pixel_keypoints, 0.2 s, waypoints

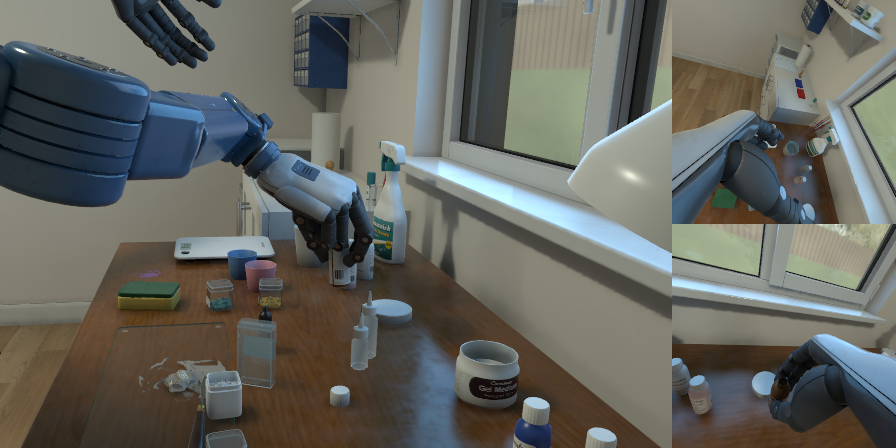R 3 46 1026, 18 84 52, 94 0 -33, 26, tips 21 42 177, 34 91 178, 8 88 178, -14 58 81, -31 59 73. L -221 -342 1042, 79 60 12, 28 -19 -94, 136, tips 21 15 175, 30 -148 177, 6 -149 178, -18 -150 173, -40 -147 146. Camera 397, 4 -97 -23

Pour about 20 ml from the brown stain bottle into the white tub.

R506440469510542458529540466t501509498i499496499m500495498r500502498l500500499 L313139500375165500368233500
